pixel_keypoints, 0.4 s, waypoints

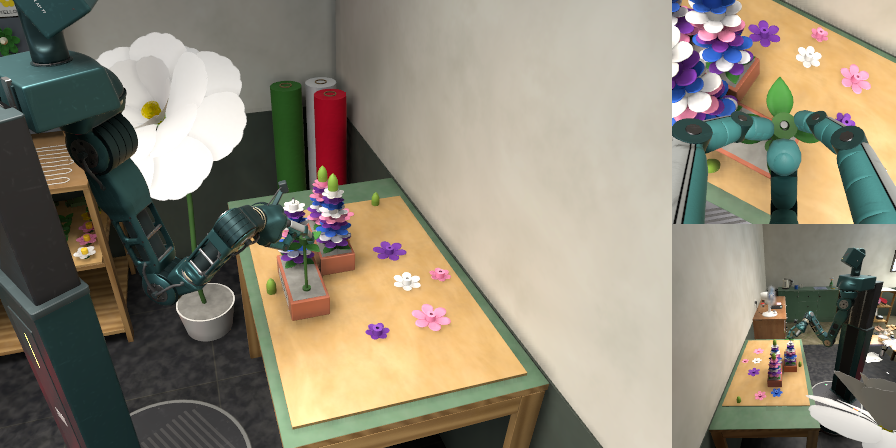R -82 39 1321, 62 35 70, 34 69 -64, 23, tips 0 -19 143, 16 9 157, 19 -11 99. Base. Camera 1731, -1 -84 -55

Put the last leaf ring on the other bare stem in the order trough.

R431535532464552525468563532t500503499i495498498m500500500 B500500500
